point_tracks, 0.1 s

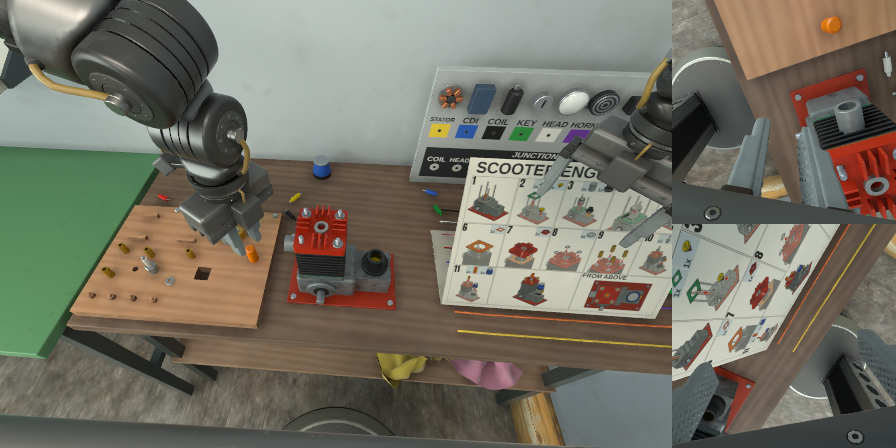R 358 -19 445, 0 61 79, 62 62 -48, 110. L -140 26 486, 0 61 79, 59 -64 49, 23. Base. Camera 607, 0 -61 -79
0: (652.1, 141.3, 0.350)
1: (542.1, 184.4, 0.477)
2: (633.7, 239.2, 0.414)
10: (223.5, 185.3, 0.391)
11: (255.2, 230.5, 0.496)
12: (235.2, 248.8, 0.475)
base: (0.000, 0.000, 0.000)

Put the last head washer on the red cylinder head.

0: (651.3, 141.1, 0.350)
1: (541.5, 184.2, 0.476)
2: (633.0, 239.1, 0.414)
10: (202.6, 195.4, 0.413)
11: (239.6, 235.9, 0.519)
12: (214.7, 255.1, 0.497)
